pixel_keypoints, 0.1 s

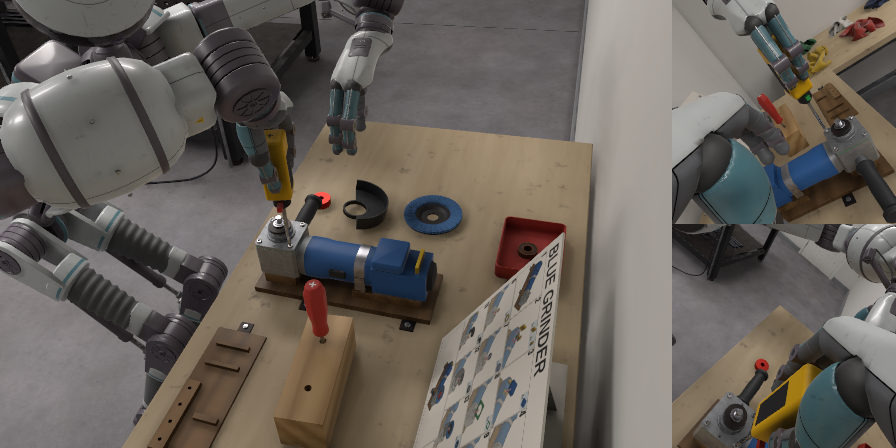R -94 -83 964, 11 75 65, 17 -66 73, 35, tips 17 30 152, 34 83 154, 9 87 154. L 29 -161 1099, 3 87 49, 28 -48 83, 86, tips 21 -5 154, 34 -111 155, 9 -111 155. Base. Camera 817, -9 -76 -65

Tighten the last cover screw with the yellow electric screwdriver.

R426325506436437512443415500t510544484i497479493m499477491 L515262500523348498509379502t500500500i500500500m500500500 B500500500
